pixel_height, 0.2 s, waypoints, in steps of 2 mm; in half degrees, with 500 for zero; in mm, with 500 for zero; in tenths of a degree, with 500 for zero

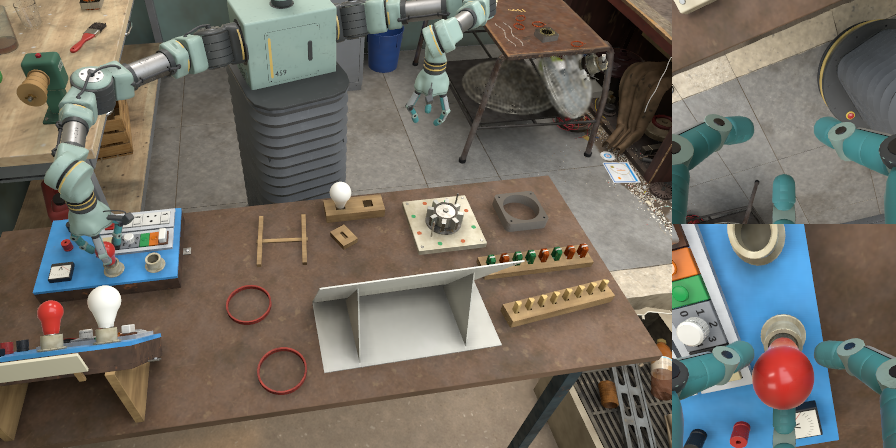R -545 972 819, 0 100 0, -57 0 -82, 50, tips 0 -33 147, 28 17 146, -28 16 147. L 265 897 1258, 0 100 2, -95 1 -31, 50, tips 0 33 147, 29 -16 147, -28 -16 146. Base. Camera 1903, 0 73 68, 100 -1 0

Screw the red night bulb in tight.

R105248466500500500499t500501500i499500500m501500500 L426115503500500500499t500500500i499500500m500500501 B500500500
